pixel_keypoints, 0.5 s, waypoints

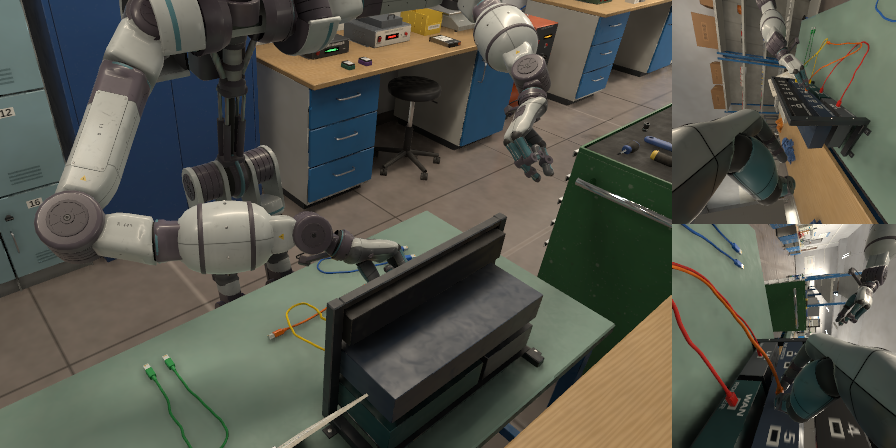R 148 154 1160, 56 82 -7, 73 -45 52, 0, tips 22 45 152, 25 72 155, 9 55 79. L 473 -121 1246, 43 89 -13, 77 -28 57, 12, tips 21 -35 153, 23 -81 155, 9 -54 93. Base. Camera 1710, 4 -82 -57

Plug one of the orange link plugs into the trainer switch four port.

R541542491t503528489i504471488m500500500 L678354500705419498700423502t500500500i500499500m500500500 B500500500
